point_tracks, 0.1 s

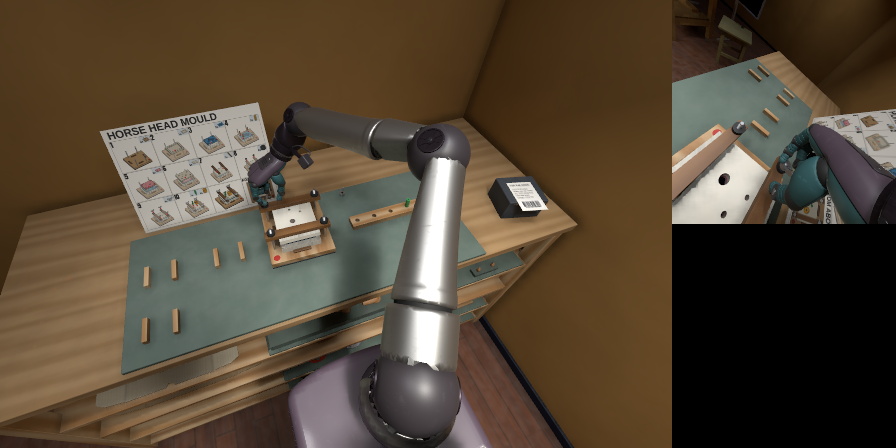R -180 -66 838, 0 62 78, -91 33 -26, 18, tips 15 21 124, 16 64 124, 6 43 74, -10 40 66, -21 39 60. Base. Camera 750, 0 -62 -78
0: (260.4, 164.8, 0.744)
1: (275.4, 196.5, 0.843)
2: (262.1, 200.8, 0.833)
3: (0.015, 0.021, 0.124)
4: (0.016, 0.064, 0.124)
5: (0.006, 0.043, 0.074)
6: (-0.010, 0.040, 0.066)
7: (-0.021, 0.039, 0.060)
base: (0.000, 0.000, 0.000)

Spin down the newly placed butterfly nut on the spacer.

0: (256.7, 163.2, 0.749)
1: (272.8, 194.7, 0.848)
2: (258.0, 199.3, 0.838)
4: (0.015, 0.073, 0.125)
5: (0.006, 0.044, 0.075)
6: (-0.010, 0.041, 0.066)
7: (-0.021, 0.039, 0.059)
